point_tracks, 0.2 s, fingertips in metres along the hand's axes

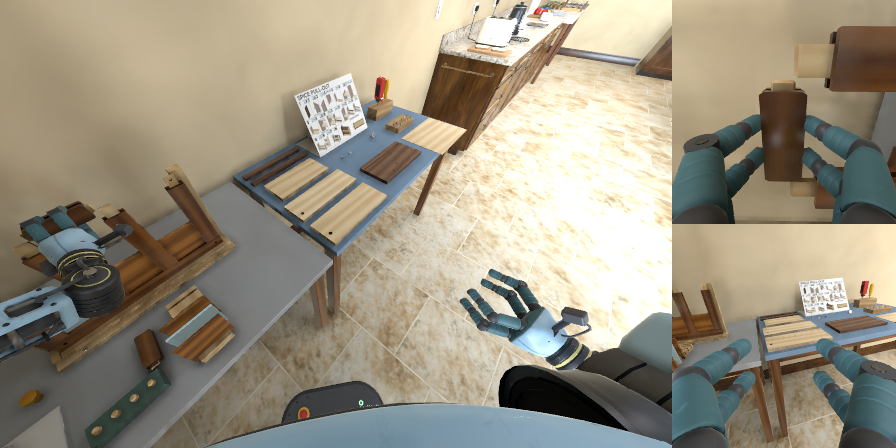R 301 136 464, -58 -56 59, 82 -40 42, 60, tips 19 -38 131, 19 38 131, -19 38 131, -19 -38 131. L -575 1 471, -76 -51 41, -1 64 77, 33, tips 19 24 130, 19 -26 131, -19 -25 131, -19 24 130. Base. Camera 1463, 0 -64 -77
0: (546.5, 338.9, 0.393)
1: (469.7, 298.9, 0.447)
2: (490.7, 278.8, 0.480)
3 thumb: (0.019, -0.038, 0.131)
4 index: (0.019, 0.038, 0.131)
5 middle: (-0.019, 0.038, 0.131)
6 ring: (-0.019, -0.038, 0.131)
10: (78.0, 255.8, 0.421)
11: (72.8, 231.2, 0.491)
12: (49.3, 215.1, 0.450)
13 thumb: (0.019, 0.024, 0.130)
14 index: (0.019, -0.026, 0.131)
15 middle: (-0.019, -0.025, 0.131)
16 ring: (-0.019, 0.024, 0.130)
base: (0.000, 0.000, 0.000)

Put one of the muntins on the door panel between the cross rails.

0: (546.5, 339.1, 0.393)
1: (469.7, 299.1, 0.447)
2: (490.8, 278.9, 0.480)
3 thumb: (0.019, -0.039, 0.131)
5 middle: (-0.019, 0.039, 0.131)
6 ring: (-0.019, -0.039, 0.131)
10: (81.7, 257.9, 0.427)
11: (73.1, 231.3, 0.491)
12: (56.6, 220.0, 0.462)
13 thumb: (0.019, -0.003, 0.119)
14 index: (0.019, 0.015, 0.109)
15 middle: (-0.019, 0.016, 0.108)
16 ring: (-0.019, -0.014, 0.109)
